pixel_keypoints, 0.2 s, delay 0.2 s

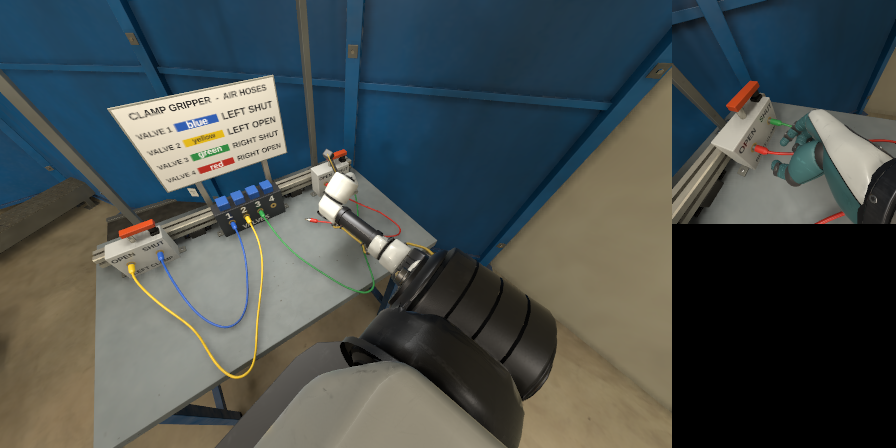R -2 -144 880, -48 8 87, 78 -41 47, 14, tips 15 26 124, 15 67 126, 7 43 74, -10 40 66, -21 39 59. Base. Head -48 49. Camera 688, 0 -65 -76

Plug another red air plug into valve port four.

R512447489490459488494454482t500500500i500500500m500500500r500500500l500500500 B500500500
